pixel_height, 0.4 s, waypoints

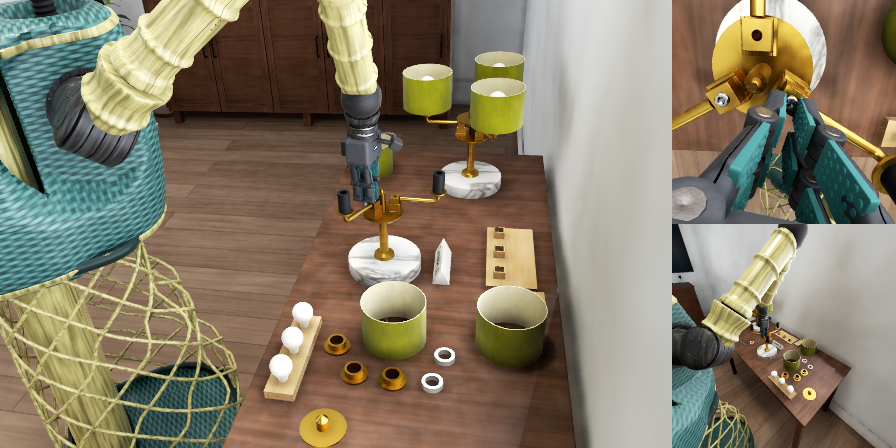R 16 716 1255, -1 100 0, -45 -1 -90, 10. Base. Camera 937, -4 53 84, 100 7 0

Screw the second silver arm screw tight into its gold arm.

R368191220500564499490 B500500500
